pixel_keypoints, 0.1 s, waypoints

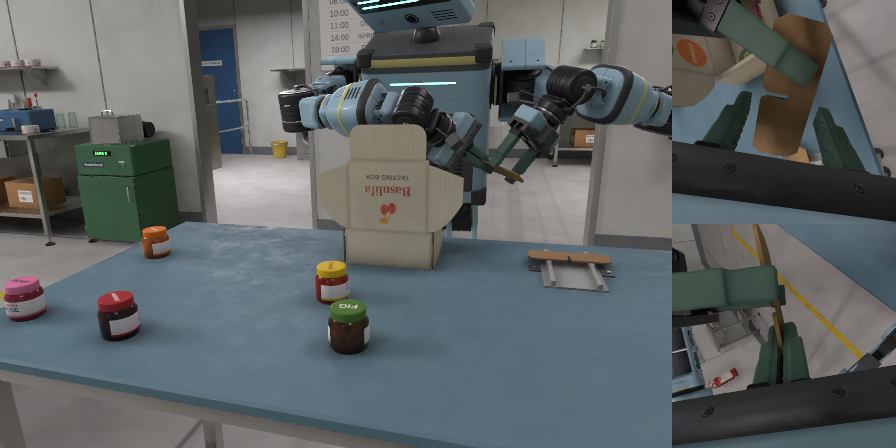R 321 -122 1068, 81 49 31, -53 84 5, 2. L 343 -111 1033, -59 79 15, 67 38 64, 62. Base. Camera 355, -3 -96 -28

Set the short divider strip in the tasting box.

R608366500652408500648417500 L703346500675432502656403498 B500499500
